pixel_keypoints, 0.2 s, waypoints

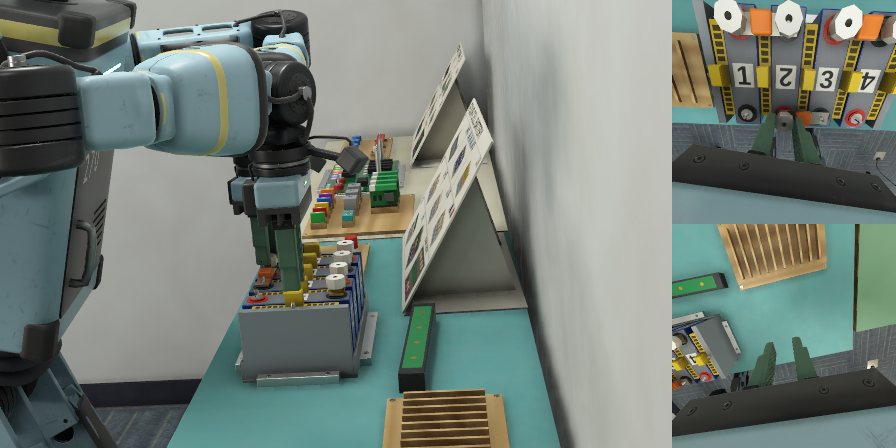R -49 59 1200, 9 97 24, -9 25 -96, 24. L -101 43 1552, 8 96 26, -27 27 -92, 25. Base. Camera 572, -9 -96 -26

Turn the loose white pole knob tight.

R446422500 L423423500422546505441536496
